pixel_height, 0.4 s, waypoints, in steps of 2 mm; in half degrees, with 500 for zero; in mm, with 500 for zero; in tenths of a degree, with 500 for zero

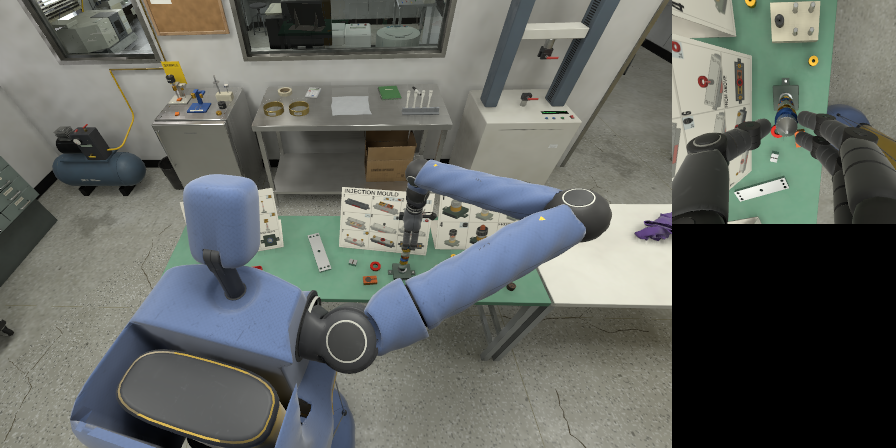R 258 995 798, 1 100 1, -12 1 -99, 33, tips 0 -28 176, 15 27 178, -15 27 178. Base. Camera 2012, -3 74 67, 100 3 0

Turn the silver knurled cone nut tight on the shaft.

R406239508500500500489t500506500i500495500m500495500 B500500500
